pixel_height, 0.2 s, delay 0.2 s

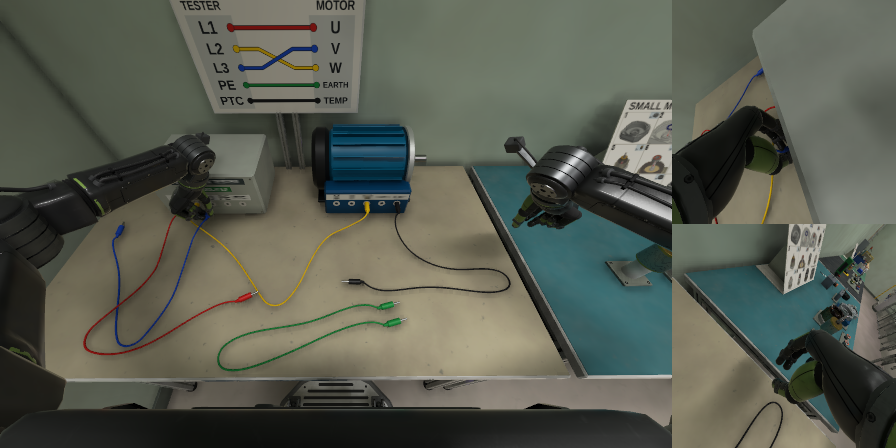R 438 442 356, -2 100 7, 96 0 30, 21, tips 15 29 124, 24 65 125, 7 65 125, -10 40 66, -22 39 60. L -372 525 452, 17 98 7, 98 -18 11, 6, tips 15 -35 125, 24 -56 126, 6 -55 126, -10 -43 56, -22 -42 51. Base. Head 0 52. Camera 584, 0 79 62, 100 0 0

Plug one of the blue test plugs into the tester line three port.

R523220142500500500501t500500500i500500500m500500500r500501499l500500500 L205211059500500500494t502482494i498509497m500510495r500500500l500500500 B500500500
